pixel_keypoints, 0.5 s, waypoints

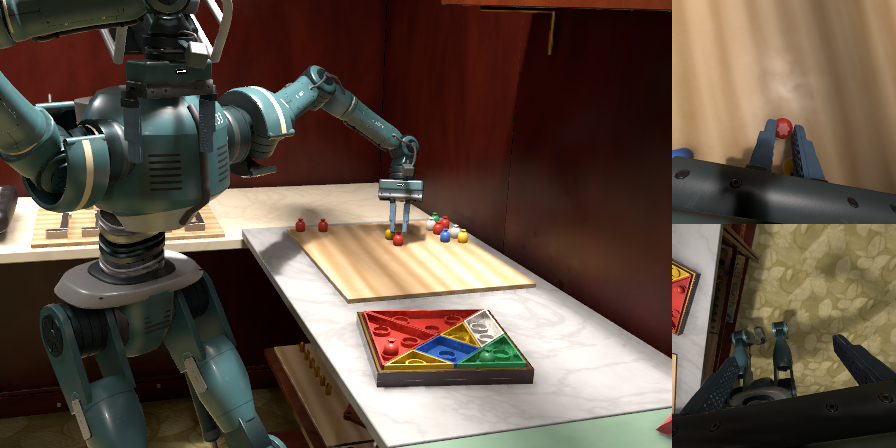R -226 -104 1100, -3 96 27, -66 18 -73, 110. L 158 10 2007, -8 98 -16, -99 -5 15, 19. Base. Camera 600, 3 -96 -27

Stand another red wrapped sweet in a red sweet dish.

R334254500 L564438501557507500565507502 B500500500
